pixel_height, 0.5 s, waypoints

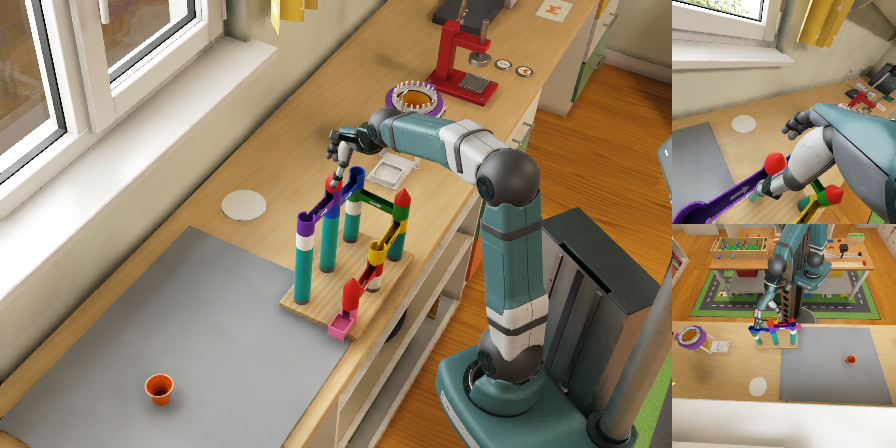R 55 1243 1448, -37 93 -7, -5 6 100, 80, tips 15 -1 124, 21 95 125, 4 94 125. Base. Camera 1573, 3 70 72, 100 -5 0

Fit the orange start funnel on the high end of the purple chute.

R297191330505466492503t500498500i500501500m500502500 B500500500
